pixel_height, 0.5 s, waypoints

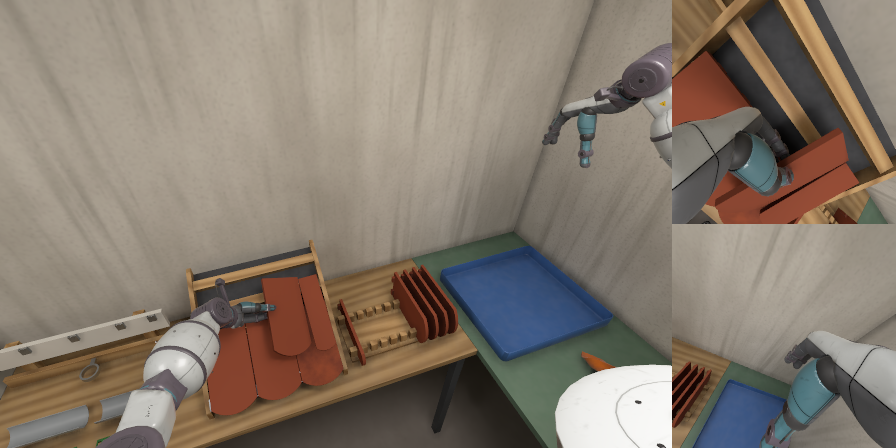R 605 418 834, 0 100 0, -13 0 99, 119, tips 21 -14 152, 30 130 154, 6 130 155. L -284 930 736, 81 38 44, 53 -80 -29, 6, tips 21 -43 153, 29 -69 154, 6 -70 154. Base. Camera 1182, -3 61 79, 100 5 0

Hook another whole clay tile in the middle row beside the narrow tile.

R565148764500500500500t500500500 L267313217498494510494t504473490i500519492m501510496 B500500500
